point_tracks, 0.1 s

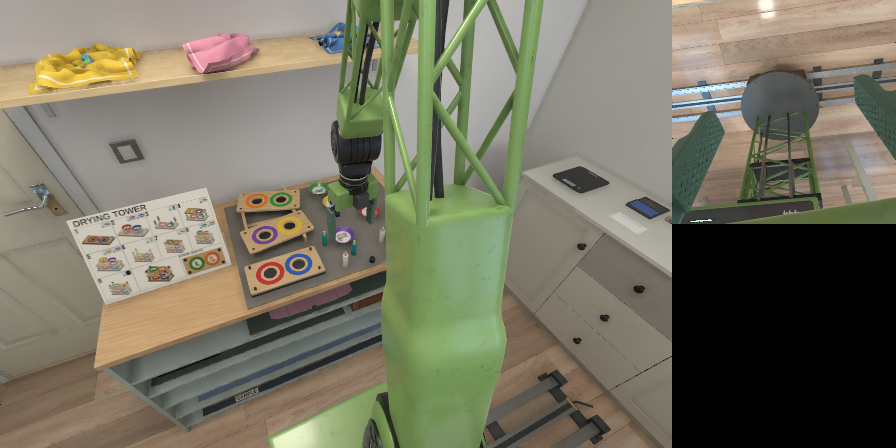R 40 6 793, 0 73 69, 87 -34 36, 104. Base. Camera 921, 0 -72 -69
0: (352.1, 187.8, 0.711)
1: (329.5, 233.7, 0.771)
2: (370.2, 217.1, 0.816)
base: (0.000, 0.000, 0.000)

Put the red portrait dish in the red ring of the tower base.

0: (351.0, 187.4, 0.761)
1: (330.7, 231.3, 0.819)
2: (367.3, 213.8, 0.869)
